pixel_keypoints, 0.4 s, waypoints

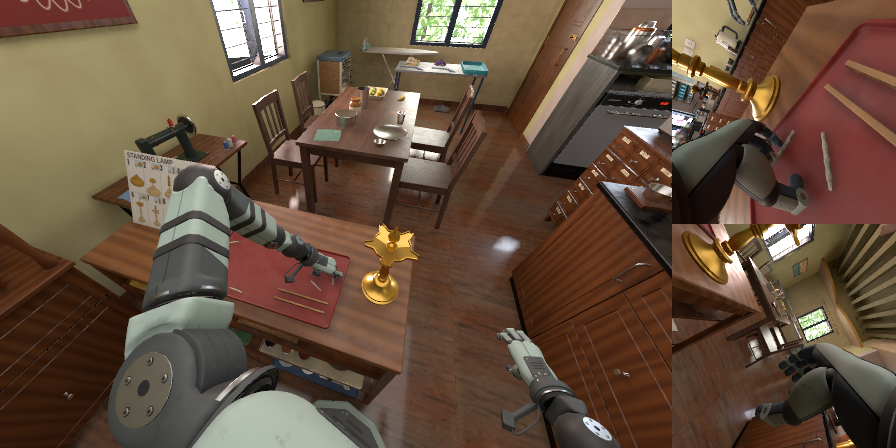R 407 307 534, 24 37 90, 0 -92 38, 52, tips 13 7 104, 18 71 105, 4 71 105, -11 72 102. L -31 183 781, 1 58 82, -99 -9 7, 28, tips 13 -11 91, 13 -67 92, 5 -37 63, -9 -34 55. Base. Head 33 46. Camera 1548, 0 -69 -72

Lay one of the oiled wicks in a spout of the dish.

R697704498673714501665668495t500500500i500500499r500500500 L492548497489570497498571499t501489500i501510500m500500500r500500499 B500500500
